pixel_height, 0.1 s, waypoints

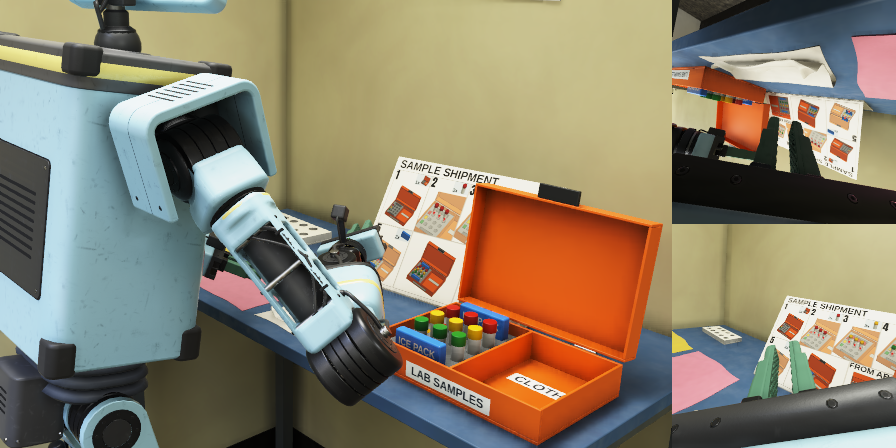R 58 433 1442, 22 -11 97, 89 -38 -25, 14. L -146 540 1479, 93 38 3, -3 -1 100, 14. Base. Camera 636, 1 28 96, 100 -2 0

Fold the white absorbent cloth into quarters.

R376235184500509553500 L255273095 B500500500
